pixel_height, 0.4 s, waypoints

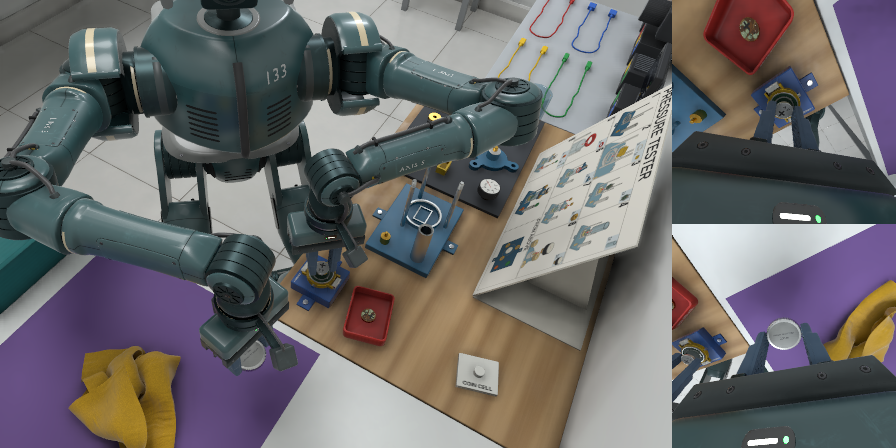R -62 714 333, 0 100 0, -63 0 -77, 46. L 39 746 505, 0 100 0, -97 0 -24, 23. Base. Camera 804, 6 78 62, 100 -8 0

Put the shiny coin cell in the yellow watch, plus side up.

R248351090500500500491 L321268045500500500491 B500500500
